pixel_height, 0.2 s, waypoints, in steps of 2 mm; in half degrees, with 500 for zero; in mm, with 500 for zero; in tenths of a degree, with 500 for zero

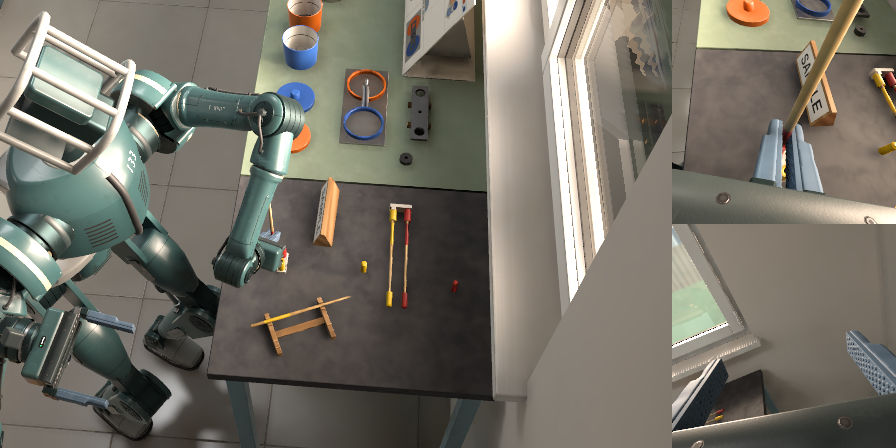R -316 1206 523, 97 11 -22, -23 12 -97, 110. L -108 1543 968, 30 60 74, 93 -1 -37, 6. Base. Camera 2466, 2 84 54, 100 -2 0

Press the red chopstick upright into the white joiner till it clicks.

L274234460499499501494 B500500500
